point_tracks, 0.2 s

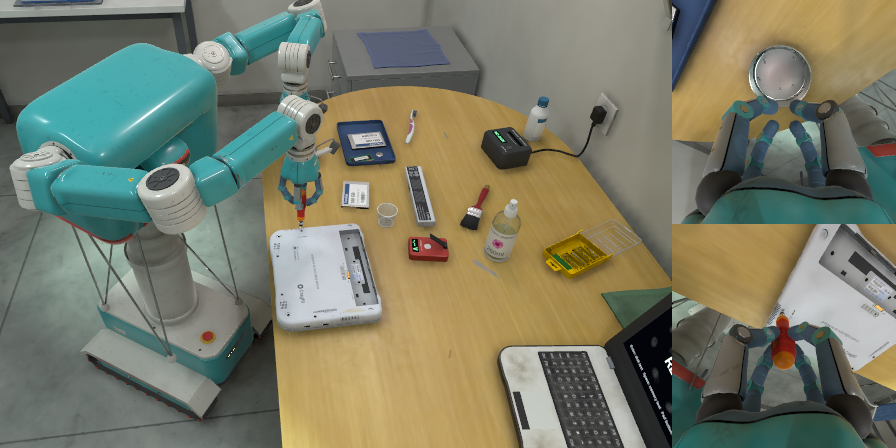R -76 -52 1195, -3 72 69, -13 68 -72, 17, tips 0 -15 122, 14 0 122, 0 15 122, -16 0 122. L -106 -245 1451, -3 72 70, 15 69 -71, 22, tips 0 18 123, 18 0 123, 0 -17 123, -18 0 123. Base. Camera 1674, 3 -72 -69
0: (299.5, 155.1, 1.112)
1: (301.7, 193.8, 1.208)
2: (298.8, 204.7, 1.182)
3: (0.000, -0.015, 0.122)
4: (0.014, 0.000, 0.122)
5: (0.000, 0.015, 0.122)
6: (-0.016, 0.000, 0.122)
10: (294.2, 91.3, 1.367)
11: (296.0, 135.7, 1.436)
12: (294.5, 126.7, 1.466)
13: (0.000, 0.018, 0.123)
14: (0.018, 0.000, 0.123)
15: (0.000, -0.017, 0.123)
16: (-0.018, 0.000, 0.123)
base: (0.000, 0.000, 0.000)

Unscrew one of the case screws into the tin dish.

0: (299.5, 156.5, 1.113)
1: (302.4, 197.4, 1.204)
2: (297.9, 203.3, 1.189)
3: (0.000, 0.015, 0.097)
4: (-0.025, 0.004, 0.087)
5: (0.001, -0.025, 0.085)
6: (0.024, 0.004, 0.084)
10: (294.2, 91.3, 1.367)
11: (296.1, 135.7, 1.436)
12: (294.5, 126.7, 1.465)
13: (0.000, 0.017, 0.124)
15: (0.000, -0.018, 0.124)
